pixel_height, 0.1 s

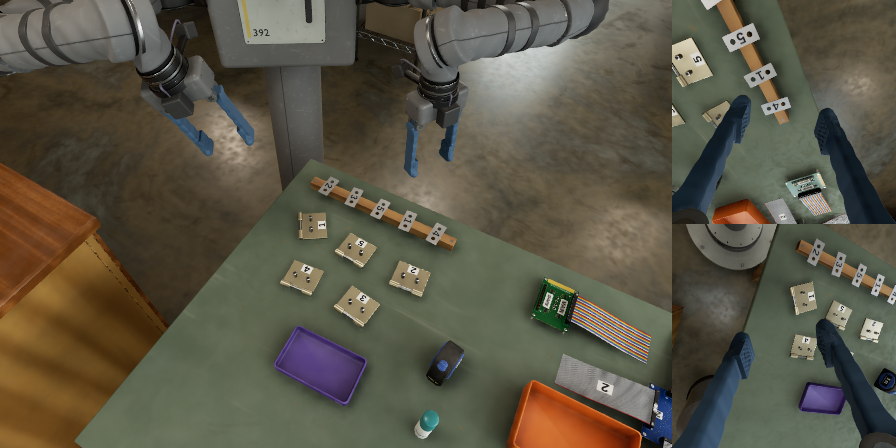R -193 547 572, 30 94 15, 95 -31 1, 65. L 180 638 609, 7 100 -4, 89 -5 46, 67. Camera 826, 0 81 58, 100 0 0

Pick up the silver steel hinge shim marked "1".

R225167269511511483500 L425170163496486497500
